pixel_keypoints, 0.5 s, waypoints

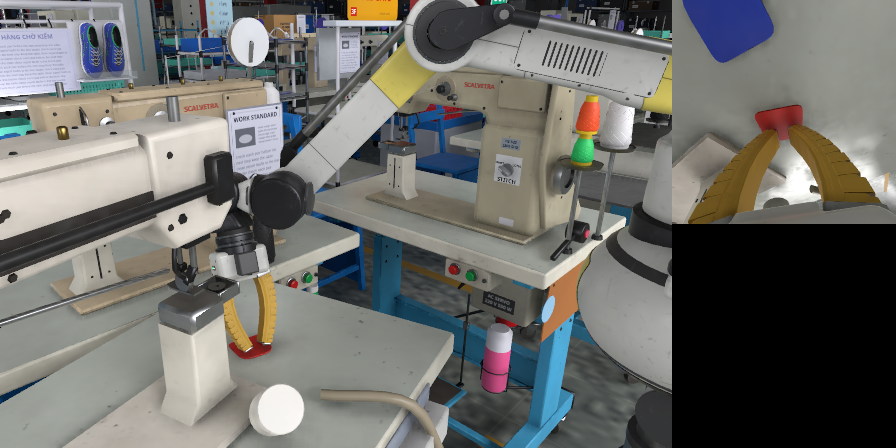R -136 204 886, 18 98 6, 86 -18 48, 15. Camera 1308, 0 -93 -36

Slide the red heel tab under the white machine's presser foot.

R406577501411684502427677500
